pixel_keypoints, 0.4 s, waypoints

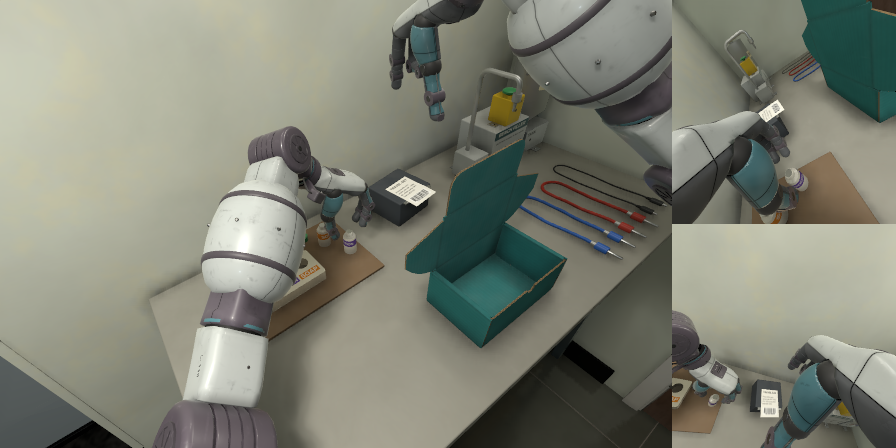R 133 -219 596, 8 74 66, -31 -61 73, 85, tips 21 -14 152, 22 130 152, 9 54 93. L 26 2 793, 8 74 66, -78 46 -42, 50, tips 22 -23 153, 34 -93 154, 9 -93 154. Base. Camera 1471, -8 -74 -67

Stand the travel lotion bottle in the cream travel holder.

R583184500594323496563289503t500500500i501500501m500500500 L508446516498522513524497516t500500500i500499500m500501500 B500500500
